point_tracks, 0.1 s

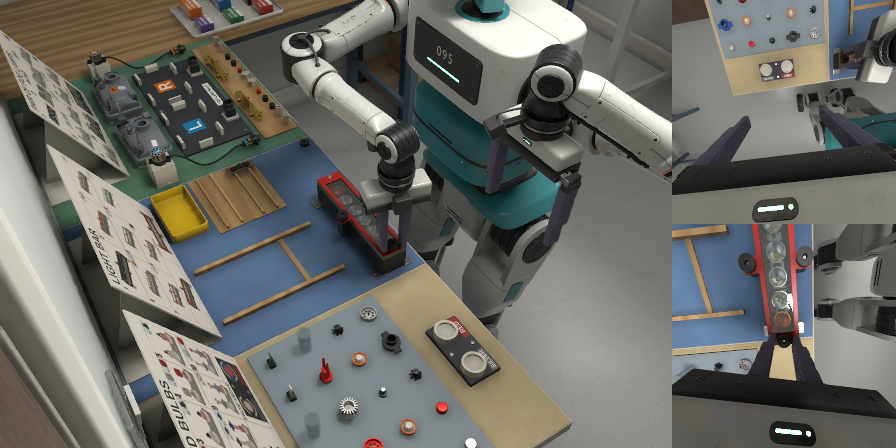R 115 37 1358, 3 69 72, 96 -23 18, 31. L 301 -23 1081, 2 70 72, -51 -61 61, 128. Base. Camera 1908, -2 -70 -72
0: (393.8, 198.6, 1.272)
1: (379.9, 243.8, 1.354)
2: (403.2, 238.1, 1.363)
10: (534.7, 151.8, 0.995)
11: (490.7, 182.8, 1.126)
12: (552.6, 237.4, 1.036)
base: (0.000, 0.000, 0.000)

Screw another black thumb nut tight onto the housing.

0: (393.7, 198.5, 1.272)
1: (384.1, 244.0, 1.353)
2: (398.7, 237.9, 1.364)
